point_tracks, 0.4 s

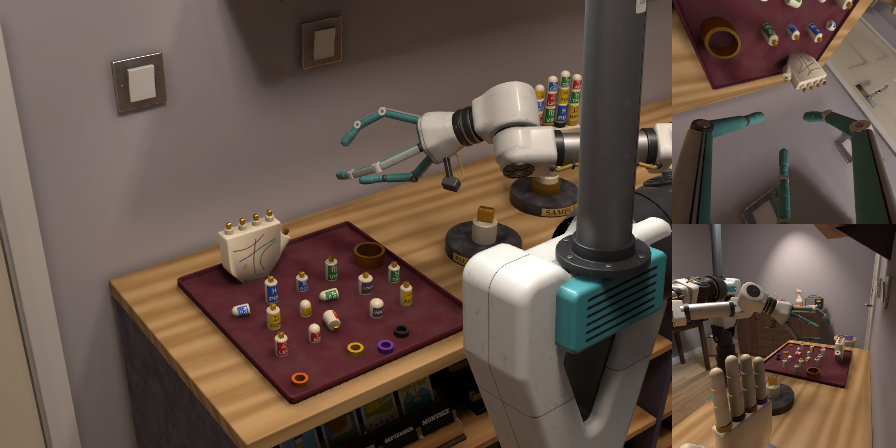R 27 -99 1542, -83 24 50, -55 -54 -64, 68, tips 0 -41 200, 35 20 200, -35 20 200. Base. Camera 873, -1 -87 -49
0: (413.3, 143.4, 1.482)
1: (364.8, 178.9, 1.570)
2: (336.8, 148.2, 1.514)
3: (0.000, -0.041, 0.200)
4: (0.035, 0.020, 0.200)
5: (-0.035, 0.020, 0.200)
base: (0.000, 0.000, 0.000)

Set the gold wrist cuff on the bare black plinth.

0: (398.0, 142.5, 1.497)
1: (380.5, 202.8, 1.577)
2: (337.4, 176.9, 1.558)
3: (0.000, -0.040, 0.200)
4: (0.034, 0.019, 0.199)
5: (-0.035, 0.020, 0.199)
